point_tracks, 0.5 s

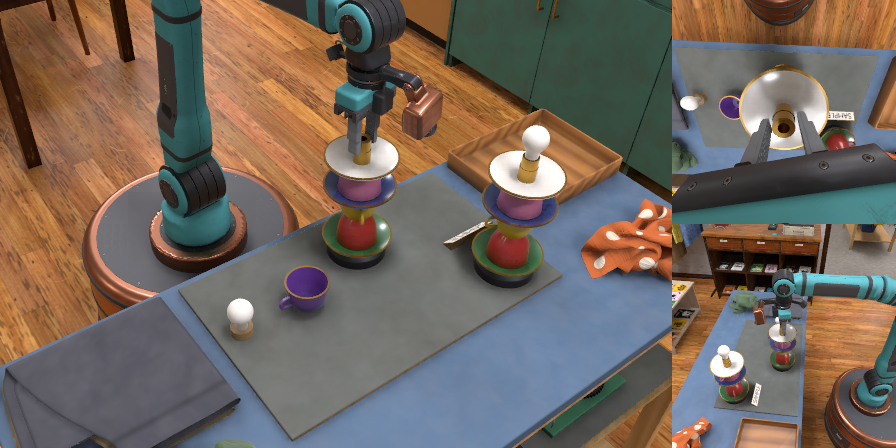R 46 -143 1283, -3 74 67, 62 -51 59, 37. Camera 1022, 3 -74 -67
0: (366.0, 79.2, 1.203)
1: (351.8, 147.2, 1.267)
2: (371.6, 132.6, 1.300)

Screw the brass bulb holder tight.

0: (365.7, 80.1, 1.202)
1: (358.6, 143.1, 1.277)
2: (365.0, 137.6, 1.290)
